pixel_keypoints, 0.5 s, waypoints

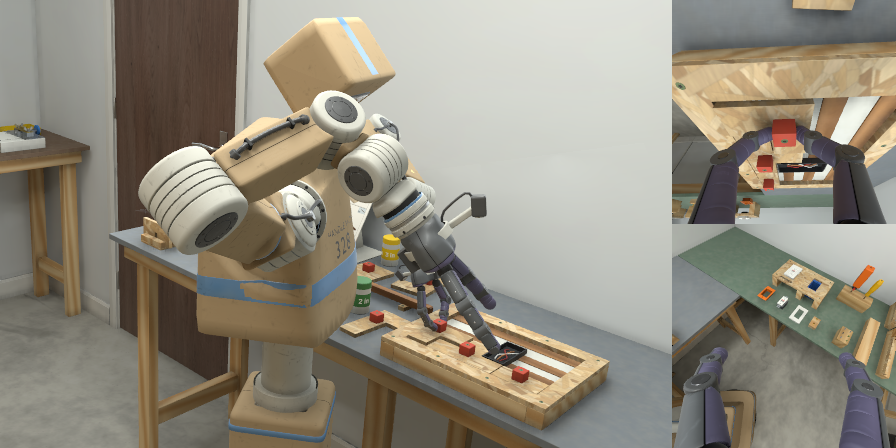R 188 118 959, 61 79 9, -16 23 -96, 126, tips 0 -74 146, 0 74 147. L 235 229 1792, 24 97 1, 67 -18 72, 19, tips 0 19 145, 0 -17 146. Base. Camera 1675, 7 -95 -31

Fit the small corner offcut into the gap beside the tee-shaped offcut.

R592527500649612500652674500 L587575500602648498596652503t500498499i500504499 B500500500
